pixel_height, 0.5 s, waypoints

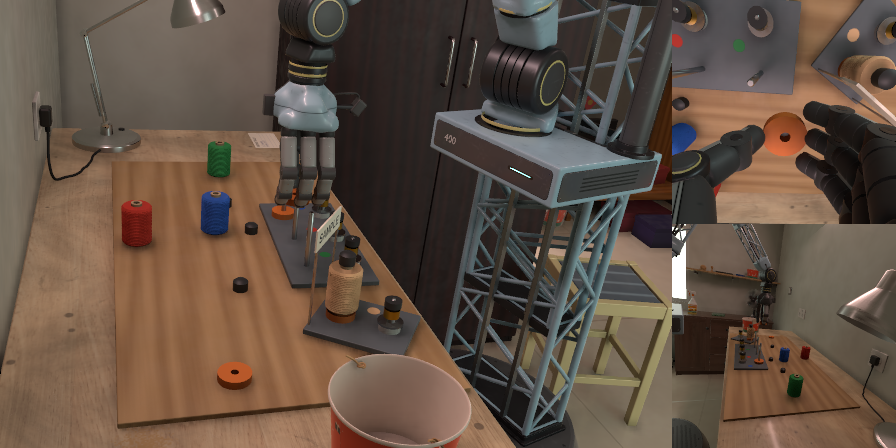R -19 430 1089, -1 100 -2, 28 -2 -96, 40, tips 0 -32 175, 30 27 178, 0 32 179, -30 25 178. Camera 623, 4 41 91, 99 -11 0

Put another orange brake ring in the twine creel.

R313192164501502499485t500504499i500500500m500493499r500500500
